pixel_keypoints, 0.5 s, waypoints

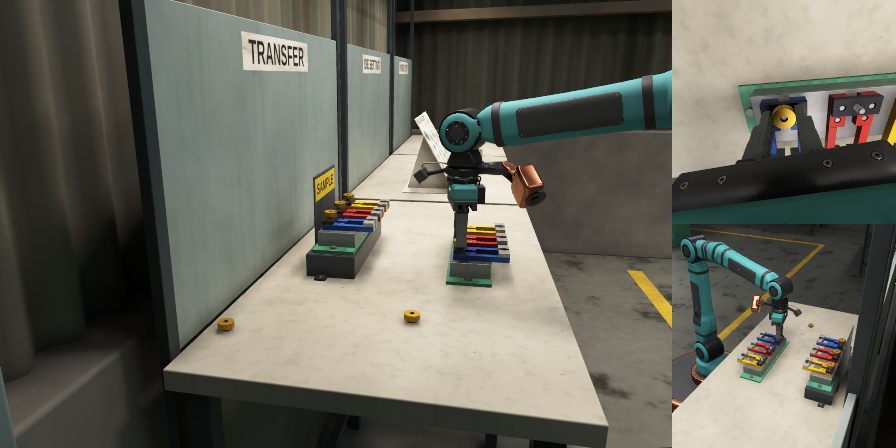R 260 31 1125, 2 96 27, 10 -27 96, 27. Base. Camera 406, -2 -96 -26

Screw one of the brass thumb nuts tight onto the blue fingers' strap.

R624436500624527492621513508 B500500500
